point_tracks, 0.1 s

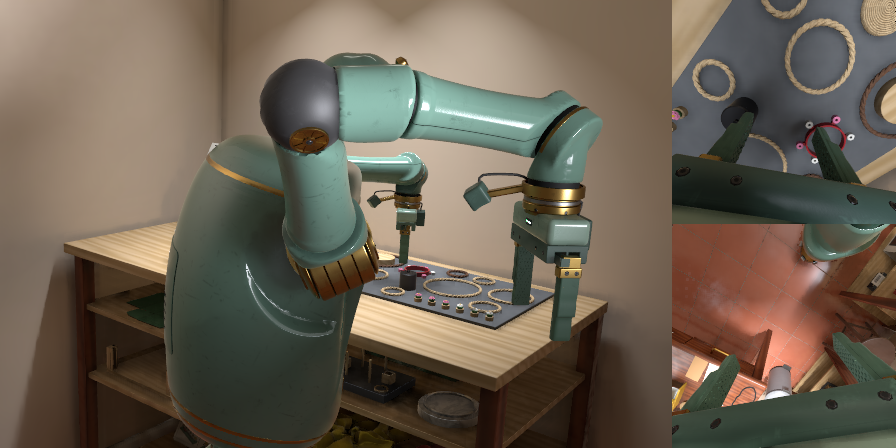R 237 102 902, -5 97 22, -13 -23 97, 110. L 167 75 1916, -5 97 22, 9 -22 97, 70. Base. Camera 565, 5 -97 -22
0: (549.6, 209.6, 0.875)
1: (561.3, 330.3, 0.839)
2: (518.7, 292.8, 0.965)
10: (406.0, 205.8, 1.889)
11: (402.7, 248.6, 1.959)
12: (402.4, 258.0, 1.872)
base: (0.000, 0.000, 0.000)

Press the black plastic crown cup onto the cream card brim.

10: (408.9, 208.5, 1.861)
11: (405.5, 251.8, 1.932)
12: (405.4, 261.5, 1.844)
